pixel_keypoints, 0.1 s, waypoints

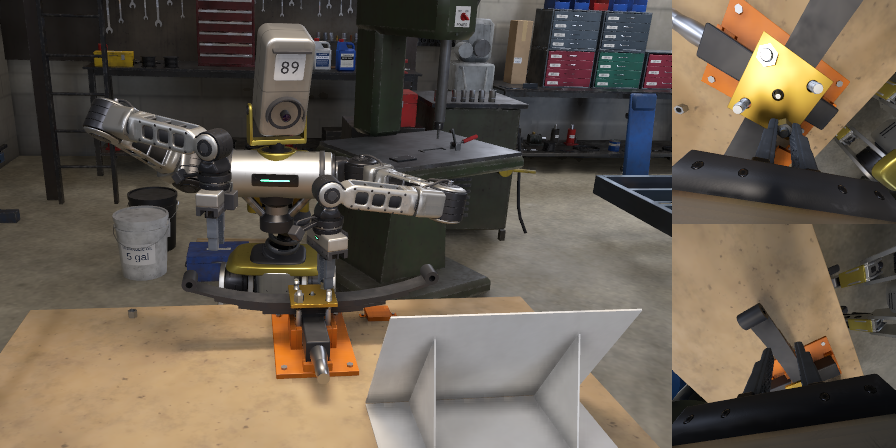R -254 37 1347, -4 94 33, 13 -32 94, 30. L -23 127 1409, -3 94 34, -45 -31 83, 18. Base. Camera 720, 3 -94 -33

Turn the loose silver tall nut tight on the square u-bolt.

R379444500377531500384519500 L490508501484577503494589497 B500500500
